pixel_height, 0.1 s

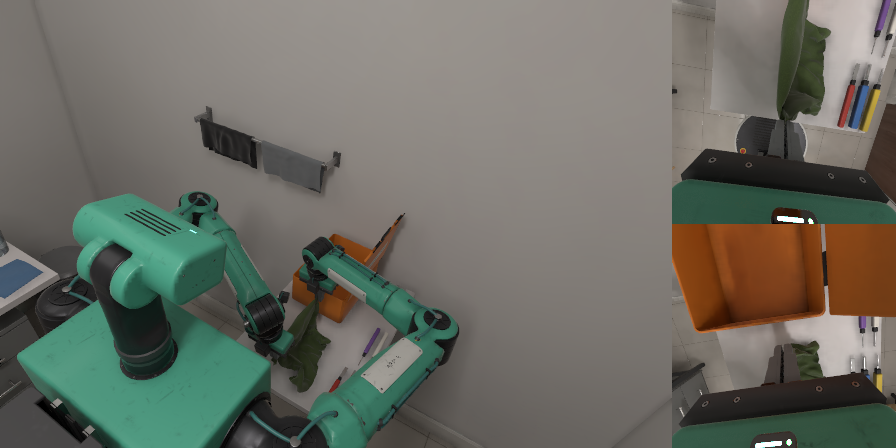R 43 925 826, 8 99 14, 88 0 -47, 2. L -68 924 617, 10 98 18, 87 0 -48, 2. Base. Camera 1063, 6 61 79, 99 -10 0

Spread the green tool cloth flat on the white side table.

R312297115502500499501 L268353116500500500498 B500500500
